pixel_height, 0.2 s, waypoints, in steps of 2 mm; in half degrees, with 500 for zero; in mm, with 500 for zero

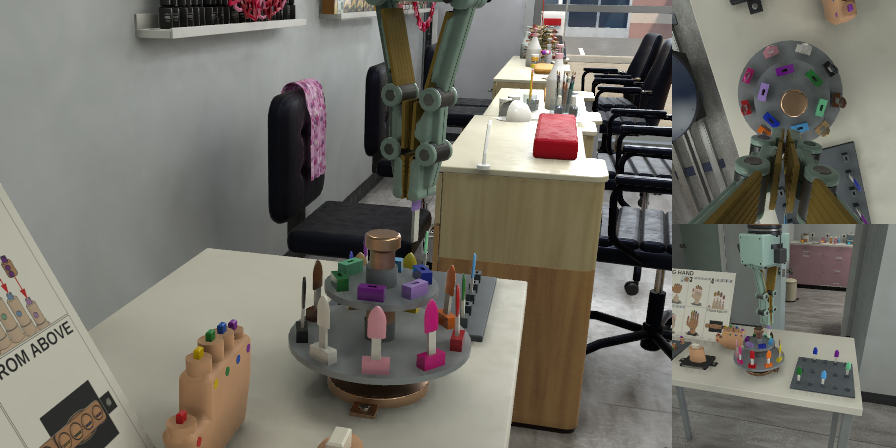R 77 161 726, 0 100 2, -79 -2 62, 2. Camera 1215, 0 28 96, 100 -2 0

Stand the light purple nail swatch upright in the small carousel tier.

R414183528498511499498
